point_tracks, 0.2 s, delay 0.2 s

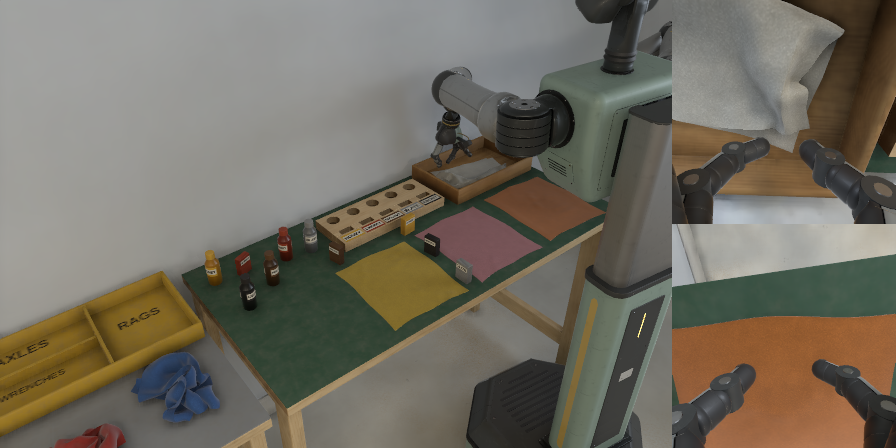R 751 -147 1923, 5 82 57, 53 46 -72, 45, tips 0 -32 145, 23 103 129, 0 30 147, -23 102 129. L 374 -216 2060, -2 76 65, -83 35 -44, 23, tips 0 21 144, 23 -98 133, 0 -19 145, -23 -102 130. Base. Camera 1083, -6 -82 -57
0: (574.2, 144.1, 1.855)
1: (559.7, 173.5, 1.946)
2: (575.8, 181.6, 1.900)
3: (0.000, -0.032, 0.145)
4: (0.023, 0.103, 0.129)
5: (0.000, 0.030, 0.147)
6: (-0.023, 0.102, 0.129)
10: (448.2, 130.5, 1.982)
11: (438.6, 162.3, 2.051)
12: (447.8, 158.6, 2.069)
13: (0.000, 0.021, 0.144)
14: (0.023, -0.098, 0.133)
15: (0.000, -0.019, 0.145)
16: (-0.023, -0.102, 0.130)
base: (0.000, 0.000, 0.000)

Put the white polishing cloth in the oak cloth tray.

0: (574.2, 144.2, 1.855)
1: (559.7, 173.5, 1.946)
2: (575.8, 181.6, 1.900)
3: (0.000, -0.033, 0.145)
4: (0.023, 0.102, 0.129)
10: (447.3, 137.0, 1.997)
11: (437.2, 168.7, 2.064)
12: (447.3, 164.5, 2.085)
13: (0.000, 0.023, 0.145)
14: (0.023, -0.103, 0.129)
15: (0.000, -0.022, 0.147)
16: (-0.023, -0.103, 0.129)
